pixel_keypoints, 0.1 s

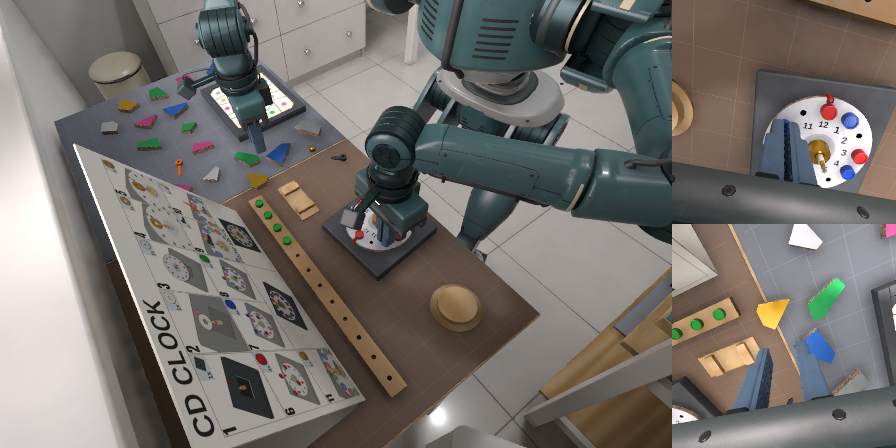R -151 -159 714, 6 58 81, -42 -72 55, 25. L 83 21 621, 5 60 80, -57 -64 51, 3. Base. Camera 1332, -6 -58 -81

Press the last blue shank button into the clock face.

R403295501424387501417366501 L552459529543518527553535523 B500500500
